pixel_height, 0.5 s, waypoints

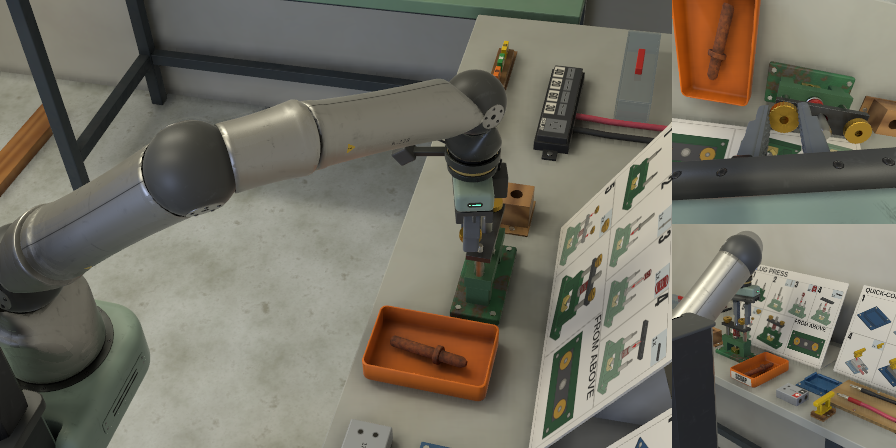R 105 981 962, -1 100 0, 3 0 100, 27. Base. Camera 1132, -5 70 71, 100 8 0

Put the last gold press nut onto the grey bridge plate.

R479234147500479499490
